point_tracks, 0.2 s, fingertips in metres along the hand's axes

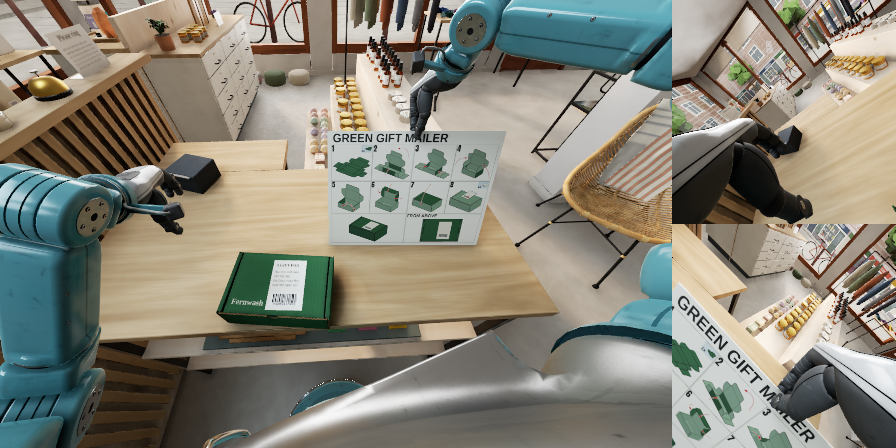R 187 -215 527, 1 76 65, -9 -64 76, 0, tips 14 39 124, 17 52 124, 2 51 125. L -311 -29 435, -8 42 90, 32 87 -38, 72, tips 15 -3 124, 21 -91 125, 4 -91 126. Base. Head -19 51. Camera 1357, 0 -63 -77
0: (427.9, 69.9, 0.449)
1: (416.3, 132.8, 0.519)
2: (413.2, 130.0, 0.534)
3 thumb: (0.014, 0.039, 0.124)
4 index: (0.017, 0.052, 0.124)
5 middle: (0.002, 0.051, 0.125)
10: (128.1, 168.5, 0.326)
11: (175.9, 229.1, 0.417)
12: (173.5, 188.9, 0.452)
13 thumb: (0.015, -0.003, 0.124)
14 index: (0.021, -0.091, 0.125)
15 middle: (0.004, -0.091, 0.126)
base: (0.000, 0.000, 0.000)
head: (-0.340, 0.884)

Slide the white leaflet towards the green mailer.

0: (427.8, 69.9, 0.449)
1: (416.2, 132.8, 0.519)
2: (413.1, 129.9, 0.534)
3 thumb: (0.013, 0.039, 0.124)
10: (128.2, 168.5, 0.326)
11: (175.9, 229.1, 0.417)
12: (173.5, 188.9, 0.452)
13 thumb: (0.015, -0.004, 0.125)
